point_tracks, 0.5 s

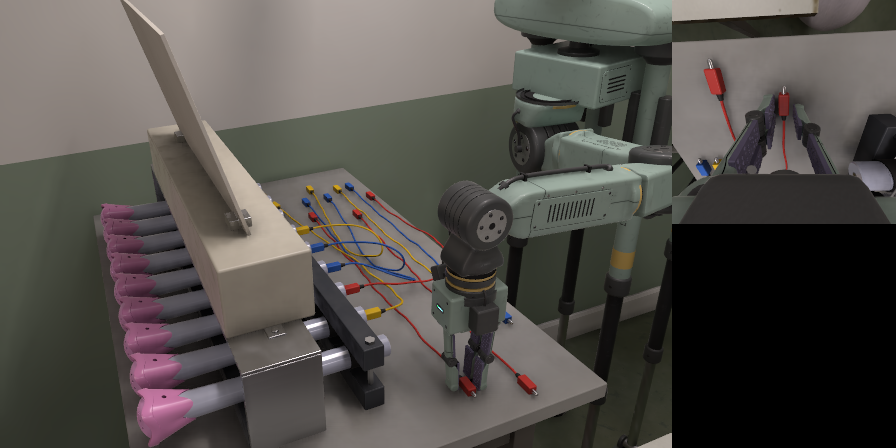R 178 209 861, 4 89 44, -94 19 -29, 23. Base. Camera 600, -4 -89 -45
0: (467.8, 300.4, 0.807)
1: (476.4, 368.7, 0.867)
2: (449.2, 376.6, 0.854)
base: (0.000, 0.000, 0.000)

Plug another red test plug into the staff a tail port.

0: (467.9, 300.8, 0.808)
1: (469.4, 371.2, 0.864)
2: (456.6, 374.9, 0.858)
